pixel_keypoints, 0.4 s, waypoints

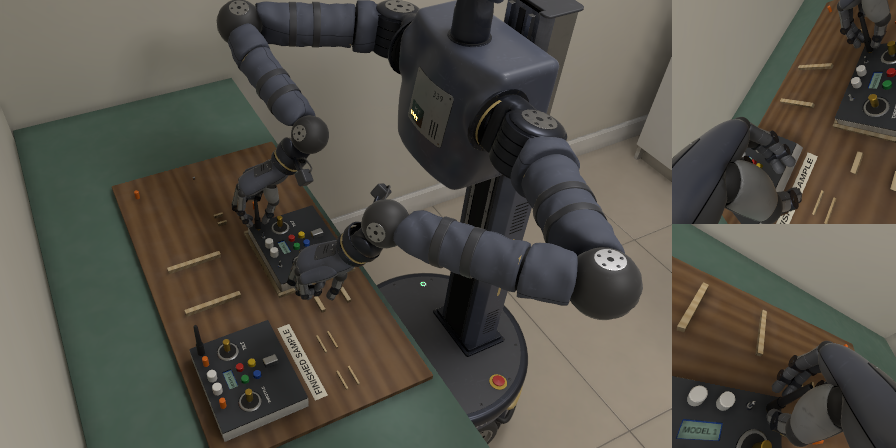R -163 -11 1374, -6 75 66, -99 3 -13, 17, tips 15 31 125, 24 63 125, 7 63 126, -10 40 65, -22 40 58. L -28 116 1147, -1 72 69, 98 13 -12, 23, tips 15 -28 125, 23 -66 126, 7 -66 125, -10 -40 66, -22 -39 60. Base. Camera 1018, 1 -72 -69

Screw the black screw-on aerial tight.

R415421497426482504416495495t500500500i500500500m500500500r500500500l500500501 L483525501493600501472596500t500500500i500499500m500499500r500500499l500500500 B500500500
